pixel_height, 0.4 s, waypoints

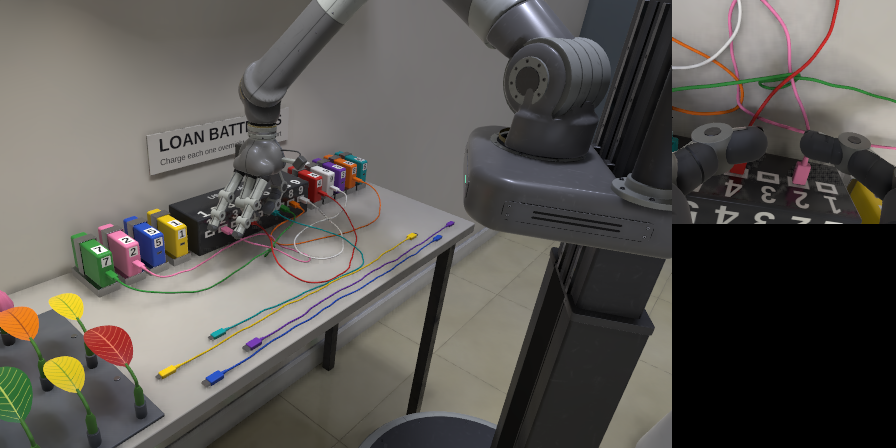R -124 512 1011, 1 100 -8, -46 -7 -89, 23, tips 0 -24 158, 30 125 157, 0 22 160, -30 125 156. Base. Camera 608, 4 46 89, 100 -8 0

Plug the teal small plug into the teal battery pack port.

R250236097500446502499t500500500i500500500m500501500r500500500 B500500500
